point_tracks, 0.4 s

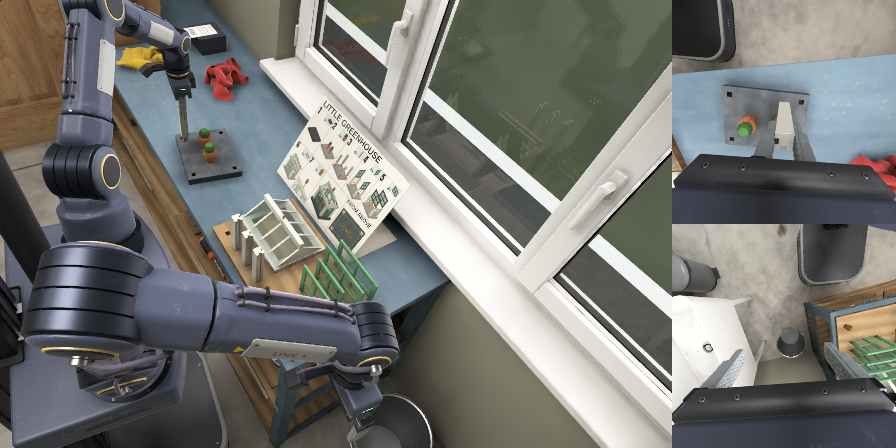R 4 282 741, -16 64 76, -42 -74 53, 110. L -472 -353 1404, -16 64 76, -40 -74 54, 21. Base. Camera 1845, 16 -63 -76
0: (351.0, 367.9, 0.650)
1: (354.9, 437.0, 0.706)
2: (321.1, 361.3, 0.776)
10: (176.9, 73.0, 1.313)
11: (179.5, 103.6, 1.415)
12: (182.5, 111.8, 1.393)
base: (0.000, 0.000, 0.000)

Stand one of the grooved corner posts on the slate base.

0: (351.0, 367.6, 0.650)
1: (354.9, 436.7, 0.707)
2: (321.1, 361.0, 0.776)
10: (173.2, 68.7, 1.347)
11: (176.3, 100.0, 1.446)
12: (178.3, 105.8, 1.429)
